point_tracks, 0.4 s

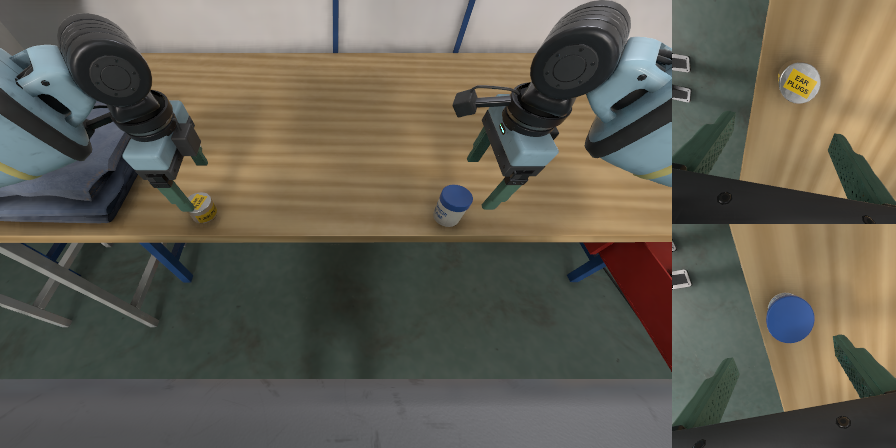R 248 -77 469, -1 48 88, -1 -88 48, 90. L -249 -74 483, 0 49 87, 0 -87 49, 89. Base. Head 0 55. Camera 1276, 0 -57 -82
0: (525.3, 119.7, 0.364)
1: (491.3, 204.7, 0.443)
2: (473.8, 152.5, 0.496)
10: (152.3, 125.3, 0.378)
11: (199.4, 156.7, 0.510)
12: (183.5, 206.8, 0.456)
base: (0.000, 0.000, 0.000)
head: (0.000, 0.960)

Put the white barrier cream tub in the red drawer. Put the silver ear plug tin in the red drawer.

0: (525.8, 119.6, 0.364)
1: (491.6, 204.6, 0.443)
2: (474.1, 152.5, 0.496)
10: (152.8, 125.2, 0.379)
11: (199.7, 156.6, 0.510)
12: (183.8, 206.7, 0.456)
base: (0.004, 0.021, 0.000)
